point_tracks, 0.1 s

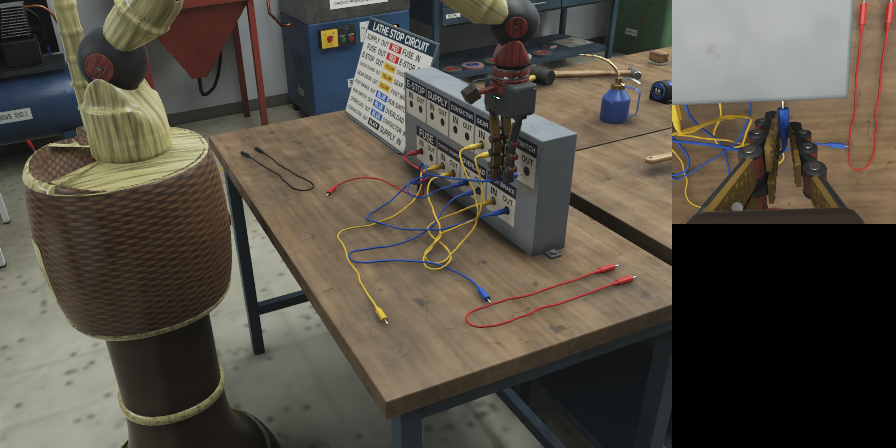R 321 -100 1255, 7 88 48, 37 42 -83, 10. Base. Camera 716, -7 -88 -47
0: (507.4, 109.9, 1.198)
1: (499.1, 167.5, 1.268)
2: (508.3, 173.2, 1.243)
base: (0.000, 0.000, 0.000)

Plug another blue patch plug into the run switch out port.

0: (507.2, 109.0, 1.198)
1: (500.5, 167.7, 1.263)
2: (506.6, 171.4, 1.247)
